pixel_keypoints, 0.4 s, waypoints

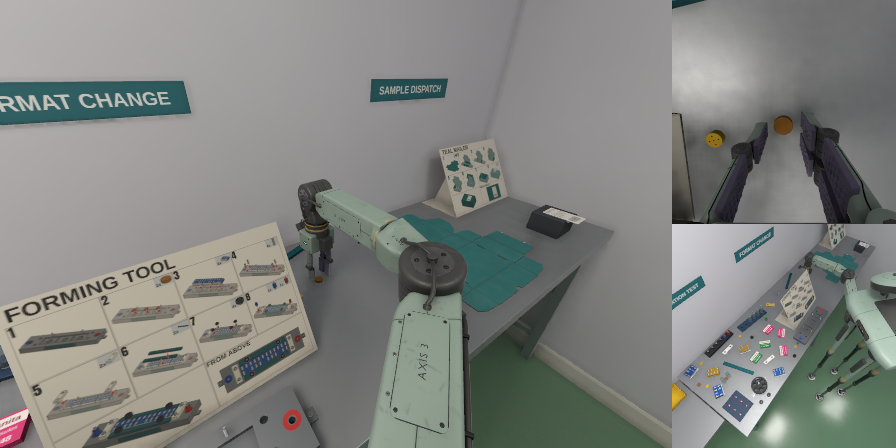R -52 141 783, 0 87 49, 73 -33 60, 37. Base. Camera 540, 0 -87 -49

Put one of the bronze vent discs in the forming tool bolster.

R480524509474581508489568508 B499500500
